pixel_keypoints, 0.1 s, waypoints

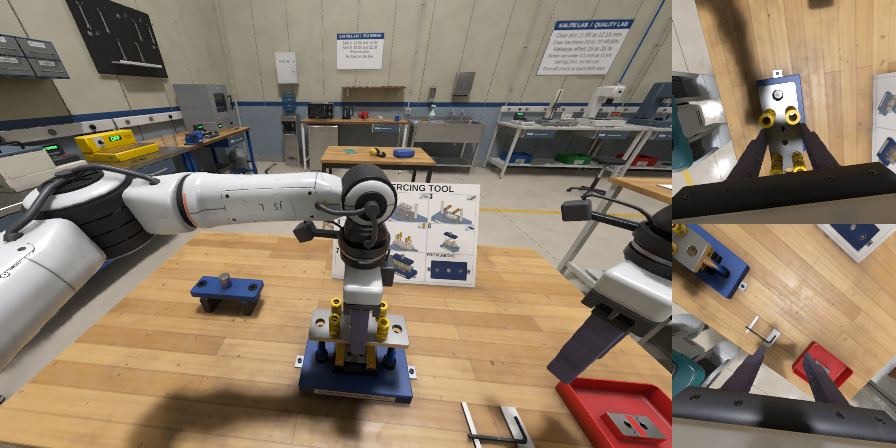R 338 186 312, 0 86 51, 92 -20 34, 70. L 39 187 401, 1 86 51, 9 -51 86, 58. Base. Camera 498, 0 -86 -51

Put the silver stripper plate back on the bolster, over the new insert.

R798610497721718500758680497 L524582501520630492519682514 B500500499
